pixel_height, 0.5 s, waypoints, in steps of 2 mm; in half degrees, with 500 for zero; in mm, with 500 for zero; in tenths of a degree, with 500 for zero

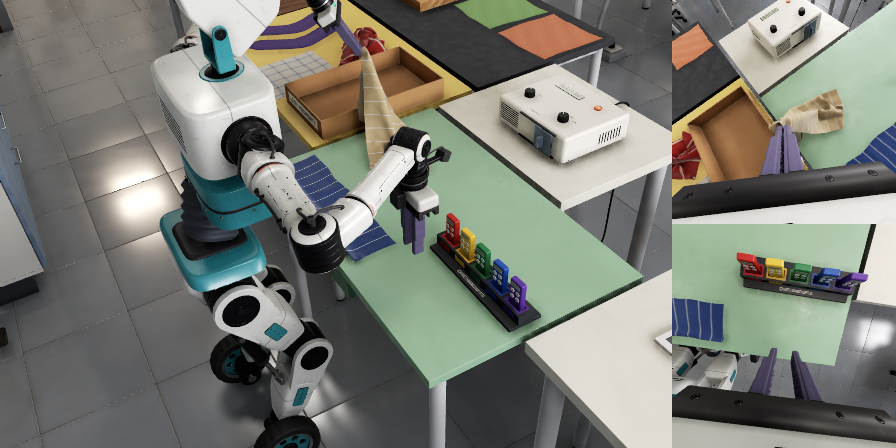R 75 1057 1157, 0 100 0, 45 0 -89, 26. L -24 974 1912, 49 87 3, -4 6 -100, 2. Base. Camera 1999, -6 65 76, 100 9 0

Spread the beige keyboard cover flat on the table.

L357049513500500500498 B500500500
